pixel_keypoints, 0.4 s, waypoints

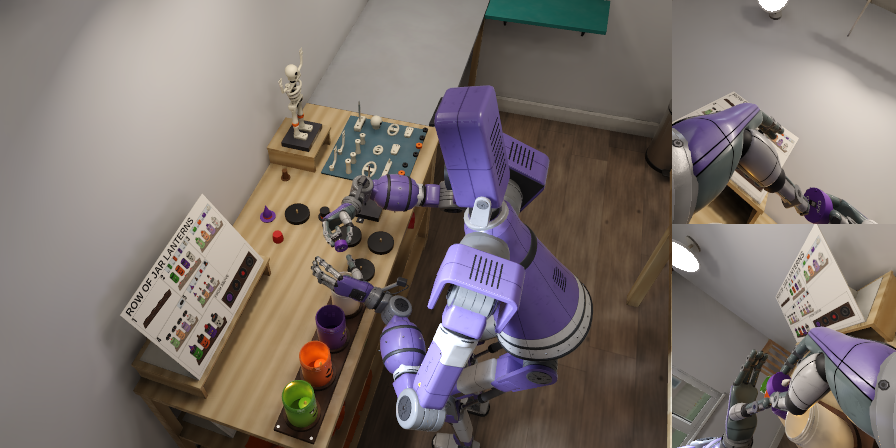R 12 51 1686, 18 77 -61, -98 17 -8, 18, tips 16 25 124, 16 69 125, 7 45 63, -10 43 56. L -6 100 1621, -48 -68 56, 78 -4 63, 96, tips 15 9 124, 21 -103 125, 3 -103 126, -13 -103 122. Base. Camera 1552, -6 -64 -77

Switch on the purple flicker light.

R496478500506524500500525500t503528490i504472490m500500500r500500500 L516586507509538505479542508t500500500i501500500m500500500r500501500 B500500500
